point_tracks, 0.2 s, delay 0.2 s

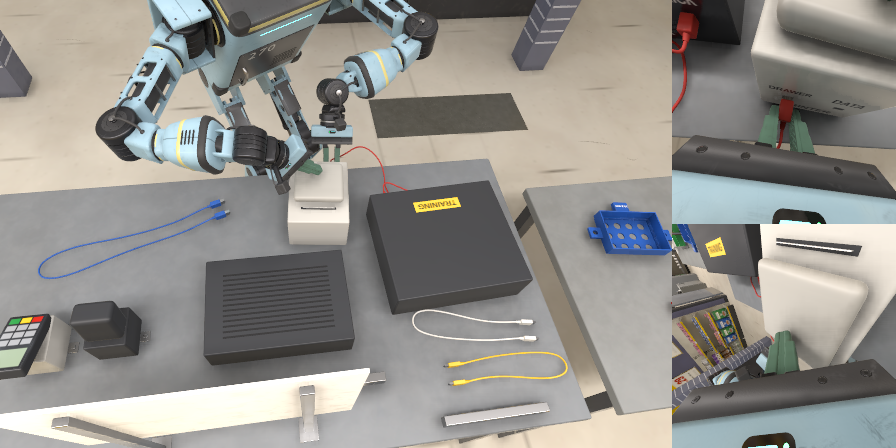R -49 -137 1091, 65 14 75, -67 59 46, 0. L -13 -153 1226, -2 95 33, -100 0 -4, 16. Base. Camera 1012, 5 -52 -85
0: (279.6, 155.9, 1.001)
1: (317.9, 165.7, 1.086)
2: (312.7, 170.9, 1.095)
10: (330.9, 124.9, 1.187)
11: (324.0, 168.4, 1.225)
12: (336.8, 168.5, 1.227)
base: (0.000, 0.000, 0.000)

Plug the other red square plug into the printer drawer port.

0: (281.4, 159.6, 1.012)
1: (318.1, 169.5, 1.100)
2: (312.8, 174.4, 1.109)
10: (331.4, 131.1, 1.175)
11: (327.3, 174.9, 1.214)
12: (334.5, 175.0, 1.214)
